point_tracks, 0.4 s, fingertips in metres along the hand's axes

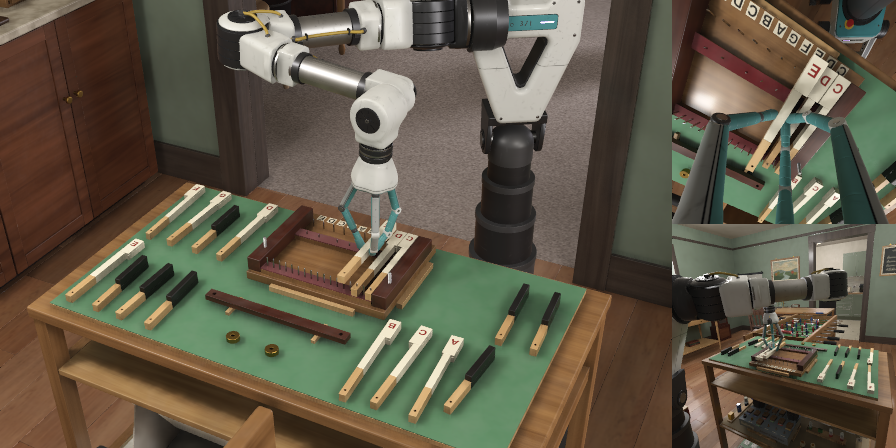R 66 46 1756, -2 82 58, 89 28 -37, 8, tips 0 -17 199, 4 6 197, -5 6 197. Base. Camera 1072, -3 -84 -54
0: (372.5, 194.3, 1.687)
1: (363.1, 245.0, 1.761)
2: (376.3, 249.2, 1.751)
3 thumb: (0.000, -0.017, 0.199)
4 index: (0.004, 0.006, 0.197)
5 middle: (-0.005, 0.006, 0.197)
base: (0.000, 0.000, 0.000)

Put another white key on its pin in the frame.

0: (372.2, 200.2, 1.694)
1: (364.8, 251.1, 1.767)
2: (374.2, 254.1, 1.760)
3 thumb: (0.000, -0.001, 0.194)
4 index: (-0.006, -0.005, 0.191)
5 middle: (0.005, -0.005, 0.191)
